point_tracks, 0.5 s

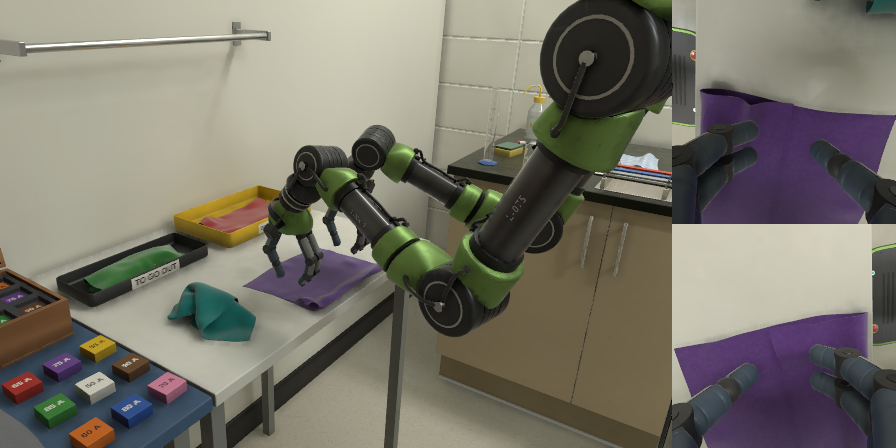R 25 41 1255, 2 94 35, 77 21 -60, 40, tips 0 -29 146, 12 28 147, -12 28 147. L -85 96 1107, 1 94 34, -87 -16 47, 41, tips 0 29 146, 12 -28 147, -12 -28 147. Base. Camera 549, 2 -93 -37
0: (345.7, 189.8, 1.213)
1: (335.7, 238.4, 1.273)
2: (356.9, 244.6, 1.237)
3: (0.000, -0.029, 0.146)
4: (0.012, 0.028, 0.147)
5: (-0.012, 0.028, 0.147)
10: (289.2, 214.3, 1.066)
11: (279.1, 269.0, 1.121)
12: (304.8, 275.1, 1.093)
13: (0.000, 0.029, 0.146)
14: (0.012, -0.028, 0.147)
15: (-0.012, -0.028, 0.147)
base: (0.000, 0.000, 0.000)

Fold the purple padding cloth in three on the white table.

0: (375.9, 199.5, 1.173)
1: (355.4, 244.8, 1.242)
2: (383.8, 257.2, 1.200)
3: (0.000, -0.039, 0.146)
4: (0.012, 0.038, 0.147)
5: (-0.012, 0.037, 0.147)
10: (323.8, 226.1, 1.029)
11: (301.7, 276.5, 1.094)
12: (336.1, 289.5, 1.062)
13: (0.000, 0.040, 0.146)
14: (0.012, -0.039, 0.147)
15: (-0.012, -0.038, 0.147)
